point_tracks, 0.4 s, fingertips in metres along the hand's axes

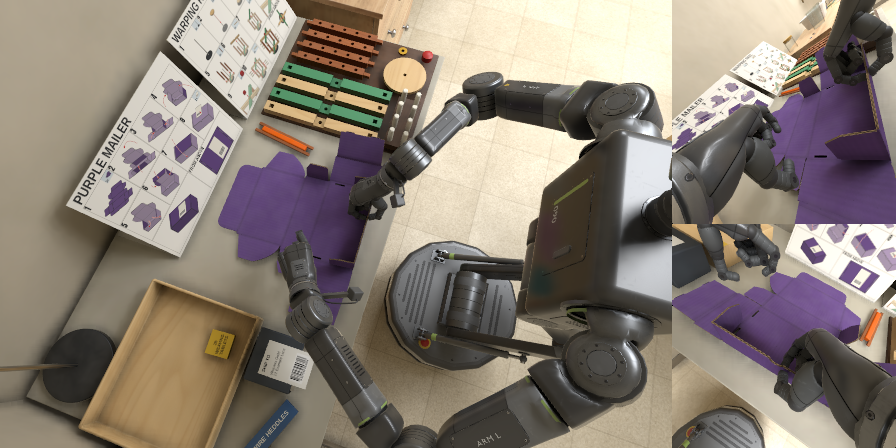R 79 -13 985, 11 64 76, -98 -7 21, 0, tips 18 36 106, 20 51 108, 6 45 63, -11 44 56, -22 42 51. L -77 77 926, -8 -1 100, 24 97 3, 29, tips 16 -16 107, 16 -77 108, 6 -43 74, -10 -40 66, -21 -39 60. Base. Camera 999, 0 -31 -95
0: (362.8, 185.2, 0.893)
1: (369.2, 218.4, 0.983)
2: (361.6, 217.8, 0.987)
3 thumb: (0.018, 0.036, 0.106)
4 index: (0.020, 0.051, 0.108)
5 middle: (0.006, 0.045, 0.063)
6 ring: (-0.011, 0.044, 0.056)
7 little: (-0.022, 0.042, 0.051)
10: (303.0, 259.8, 0.806)
11: (305.8, 264.1, 0.927)
12: (300.9, 244.7, 0.925)
13 thumb: (0.016, -0.016, 0.107)
14 index: (0.016, -0.077, 0.108)
15 middle: (0.006, -0.043, 0.074)
16 ring: (-0.010, -0.040, 0.066)
17 little: (-0.021, -0.039, 0.060)
base: (0.000, 0.000, 0.000)

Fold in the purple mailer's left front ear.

0: (361.2, 178.1, 0.879)
1: (367.9, 212.5, 0.968)
2: (360.2, 211.9, 0.972)
3 thumb: (0.020, 0.058, 0.091)
4 index: (0.022, 0.036, 0.095)
5 middle: (0.006, 0.044, 0.062)
6 ring: (-0.010, 0.043, 0.057)
7 little: (-0.021, 0.042, 0.051)
10: (271.6, 272.3, 0.850)
11: (277.8, 271.1, 0.971)
12: (274.4, 252.7, 0.967)
13 thumb: (0.016, -0.016, 0.106)
15 middle: (0.006, -0.044, 0.074)
17 little: (-0.021, -0.039, 0.059)
